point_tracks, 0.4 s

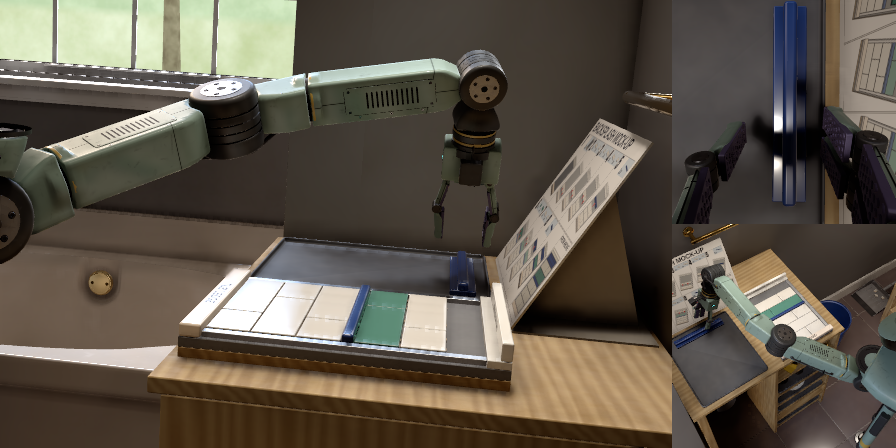R 197 7 1441, -3 86 51, 99 10 -10, 61. Base. Camera 360, 7 -98 -19
0: (470.2, 158.2, 1.380)
1: (436.1, 225.1, 1.445)
2: (488.5, 230.1, 1.437)
base: (0.000, 0.000, 0.000)

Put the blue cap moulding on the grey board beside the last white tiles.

0: (472.5, 160.4, 1.413)
1: (439.4, 225.4, 1.479)
2: (490.7, 230.2, 1.470)
